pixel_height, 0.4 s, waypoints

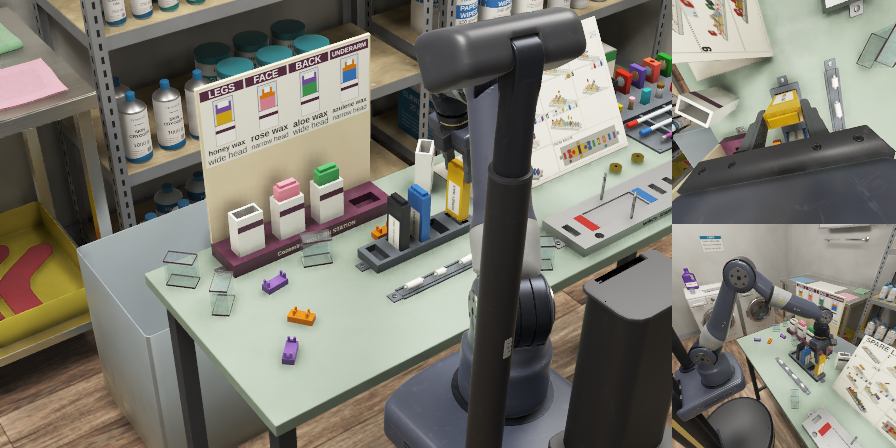R 226 1108 1697, 14 99 10, 58 0 -82, 47. Base. Camera 1245, -1 59 81, 100 2 0

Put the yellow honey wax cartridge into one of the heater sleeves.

R453132224503472500492 B500500500
